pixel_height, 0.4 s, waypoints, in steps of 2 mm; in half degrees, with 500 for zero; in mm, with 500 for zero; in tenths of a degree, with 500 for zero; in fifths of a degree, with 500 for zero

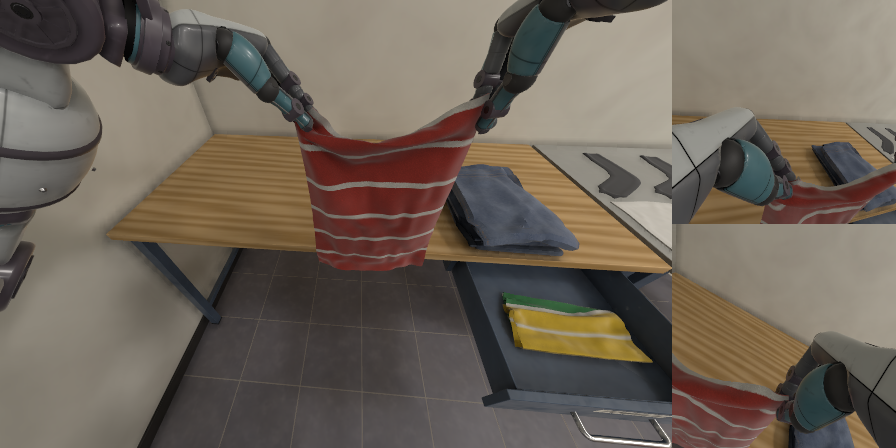R 208 117 331, -9 99 8, 8 -7 99, 0, tips 19 53 153, 32 63 155, 7 62 153. L -48 122 353, 70 71 -1, -8 6 -99, 0, tips 19 -52 154, 29 -64 155, 5 -64 155. Base. Head 5 45. Camera 1328, 0 71 71, 100 0 0

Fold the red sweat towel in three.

R478125600t506529488i496478490m500493497 L304122597502500499500t506467486i499520491m501510494 B501500500
